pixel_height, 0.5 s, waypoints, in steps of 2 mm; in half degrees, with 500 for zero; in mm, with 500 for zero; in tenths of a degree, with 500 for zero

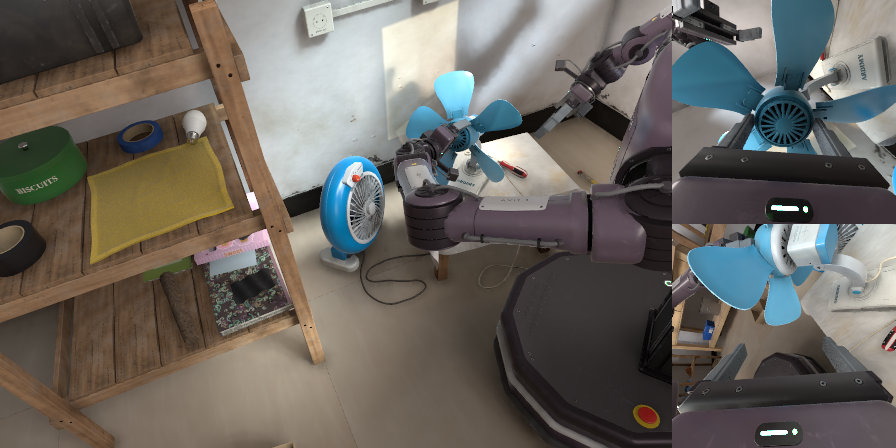R 444 742 989, -74 55 -38, 15 69 71, 110. L 220 744 1003, 63 28 73, -48 87 9, 85. Base. Camera 1285, -9 71 69, 99 13 0

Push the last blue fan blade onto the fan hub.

R543129271500500500500 L453135271497503503490 B500500500
